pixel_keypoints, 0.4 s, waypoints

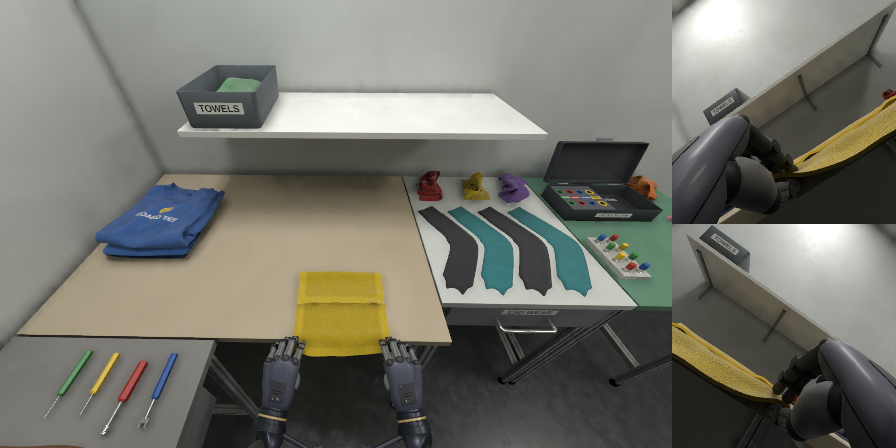R 120 306 642, -12 -27 96, -6 -96 -28, 8, tips 15 34 124, 21 58 125, 4 56 126, -13 51 122, -28 56 109. L -90 304 643, 16 -26 95, -8 96 28, 3, tips 15 -35 125, 21 -51 126, 4 -54 126, -13 -55 122, -28 -58 110. Base. Head 0 43. Camera 665, 0 -73 -68

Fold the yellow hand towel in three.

R564746501547687499547677503t499508500i500493500m500496500r500496499l500494500 L446743501463685499463677503t501490498i499506498m500505499r500508500l500508500 B500500500 E501500
